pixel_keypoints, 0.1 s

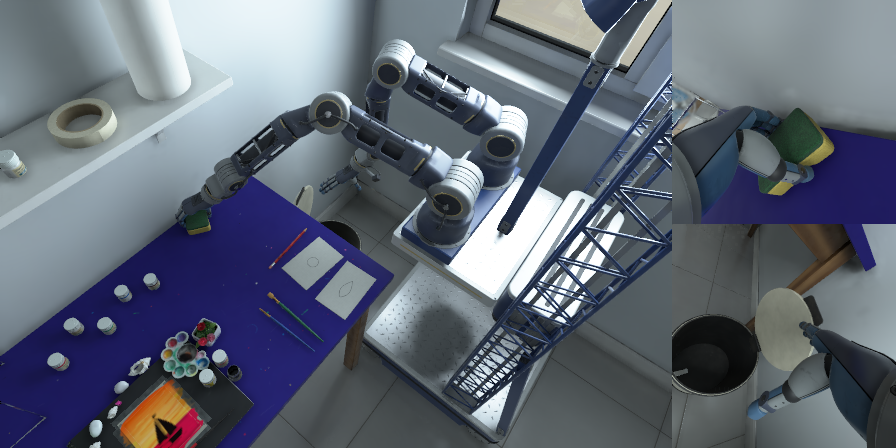R 35 -122 1573, 5 57 82, -98 18 -7, 81, tips 13 -11 103, 23 123 78, 4 129 86, -15 122 82. L -419 -22 1283, -18 54 82, 93 -17 32, 58, tips 13 -3 105, 18 -73 105, 3 -73 105, -11 -73 102. Camera 1796, 3 -59 -81

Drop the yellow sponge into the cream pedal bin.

R514401515528431514501437515t500500500i500499502m500501499r500500500 L356451500370485498349490502t500484500i500507500m500503500r500504500
